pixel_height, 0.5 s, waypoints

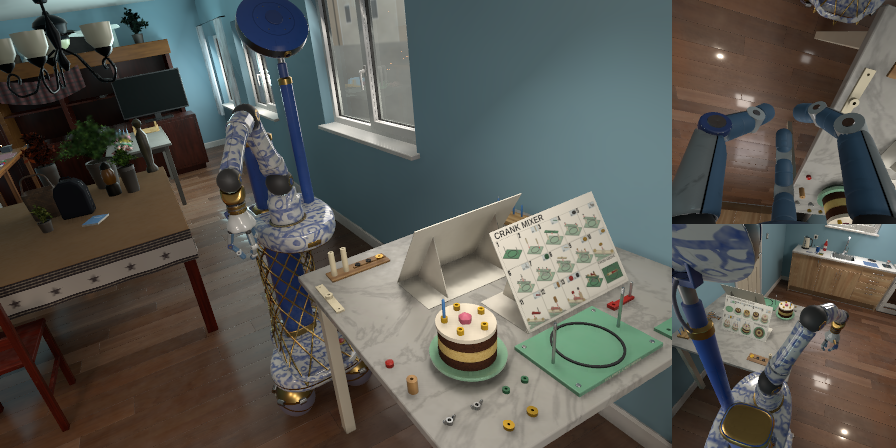R -382 627 1250, 0 100 0, 99 0 16, 23, tips 0 -20 147, 17 10 146, -17 9 147. Base. Camera 876, -7 41 91, 99 16 0

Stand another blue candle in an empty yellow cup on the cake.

R249252249500500500499i500500500m500500500 B512590497
